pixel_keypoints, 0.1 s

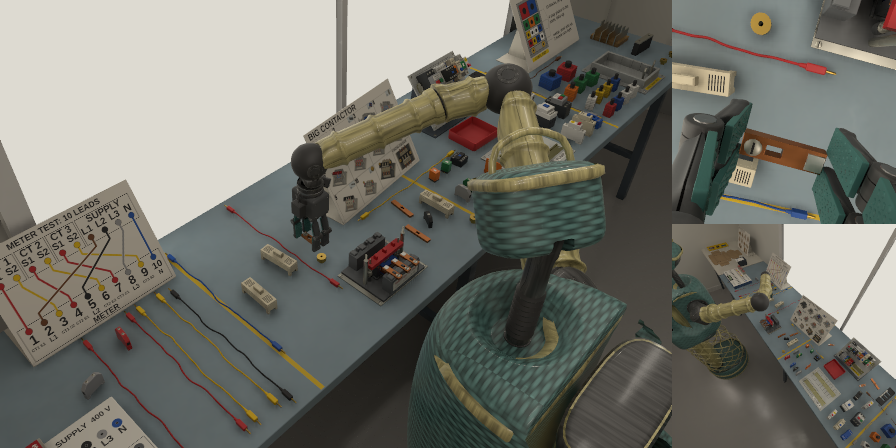R -63 29 1614, -1 74 67, 69 49 -53, 57. Base. Camera 1298, 0 -74 -67

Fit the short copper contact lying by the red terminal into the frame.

R496454520486498518505517521 B500500500
